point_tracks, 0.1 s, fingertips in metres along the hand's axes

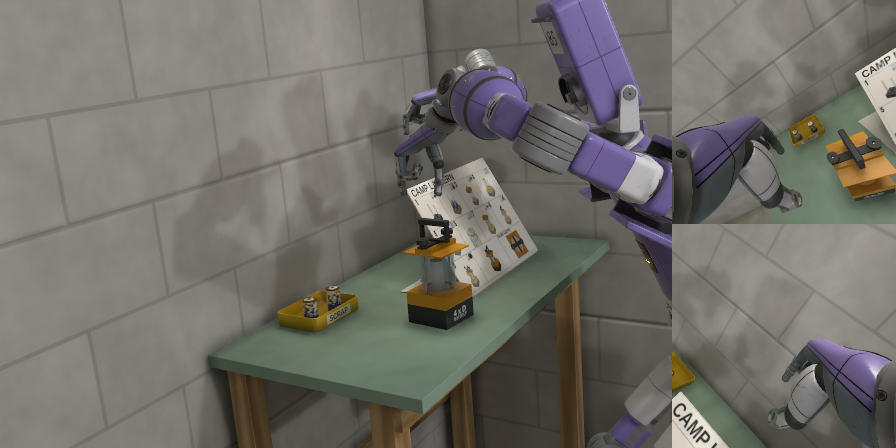R 208 -228 1989, -22 91 34, -91 -32 26, 28, tips 16 17 124, 15 77 126, 6 44 74, -10 40 66. L 170 -71 1598, 10 97 23, 86 3 -51, 39, tips 14 -10 125, 15 -84 125, 6 -43 75, -10 -40 66. Base. Camera 643, -11 -97 -23
0: (430.0, 85.7, 1.947)
1: (426.6, 134.9, 1.982)
2: (408.6, 129.4, 1.995)
3 thumb: (0.016, 0.017, 0.124)
4 index: (0.015, 0.077, 0.126)
5 middle: (0.006, 0.044, 0.074)
6 ring: (-0.010, 0.040, 0.066)
10: (414.9, 128.9, 1.570)
11: (432.9, 188.2, 1.583)
12: (406.1, 187.8, 1.613)
13 thumb: (0.014, -0.010, 0.125)
14 index: (0.015, -0.084, 0.125)
15 middle: (0.006, -0.043, 0.075)
16 ring: (-0.010, -0.040, 0.066)
base: (0.000, 0.000, 0.000)

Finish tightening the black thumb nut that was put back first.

0: (429.8, 85.9, 1.948)
1: (426.5, 135.1, 1.983)
2: (408.5, 129.6, 1.995)
10: (414.5, 135.5, 1.549)
11: (432.9, 195.5, 1.562)
12: (405.9, 195.1, 1.592)
13 thumb: (0.015, -0.009, 0.125)
16 ring: (-0.010, -0.040, 0.065)
